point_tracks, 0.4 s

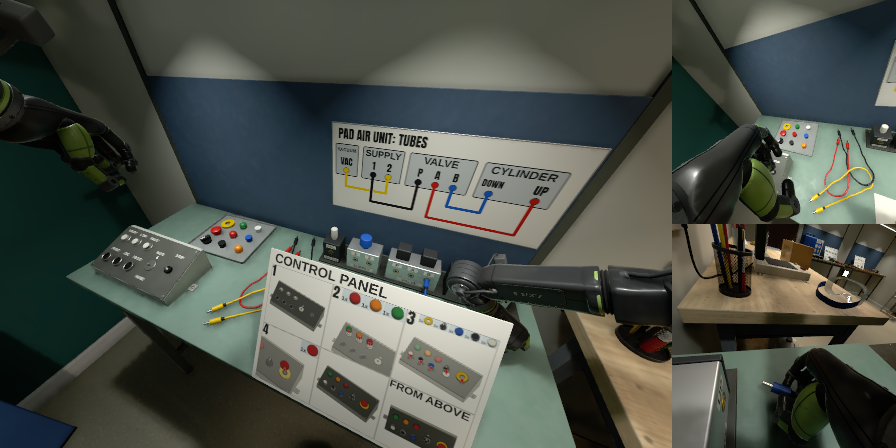R 417 281 566, 32 61 73, 56 49 -66, 1, tips 17 35 105, 19 57 107, 6 45 63, -10 43 56, -22 42 51. L -335 -71 366, 28 71 65, 34 56 -76, 21, tips 17 -22 106, 17 -72 107, 6 -44 74, -10 -40 66, -21 -39 59. Base. Head 0 37. Camera 577, 0 -80 -60
0: (511.7, 320.3, 0.479)
1: (495.4, 330.9, 0.574)
2: (504.2, 337.7, 0.559)
3: (0.017, 0.035, 0.105)
4: (0.019, 0.057, 0.107)
5: (0.006, 0.045, 0.063)
6: (-0.010, 0.043, 0.056)
7: (-0.022, 0.042, 0.051)
10: (47.9, 101.8, 0.288)
11: (125.2, 184.8, 0.351)
12: (134.0, 174.5, 0.382)
13: (0.017, -0.022, 0.106)
14: (0.017, -0.072, 0.107)
15: (0.006, -0.044, 0.074)
16: (-0.010, -0.040, 0.066)
17: (-0.021, -0.039, 0.059)
base: (0.000, 0.000, 0.000)
head: (0.006, 0.645)

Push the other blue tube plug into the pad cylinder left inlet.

0: (498.3, 298.8, 0.456)
1: (476.0, 310.1, 0.558)
2: (485.0, 314.3, 0.549)
3: (0.018, 0.043, 0.101)
4: (0.021, 0.047, 0.102)
5: (0.006, 0.045, 0.062)
6: (-0.010, 0.044, 0.055)
7: (-0.022, 0.043, 0.050)
10: (46.9, 101.7, 0.287)
11: (124.7, 184.9, 0.350)
12: (133.6, 174.4, 0.381)
14: (0.017, -0.072, 0.108)
15: (0.007, -0.044, 0.075)
17: (-0.021, -0.040, 0.059)
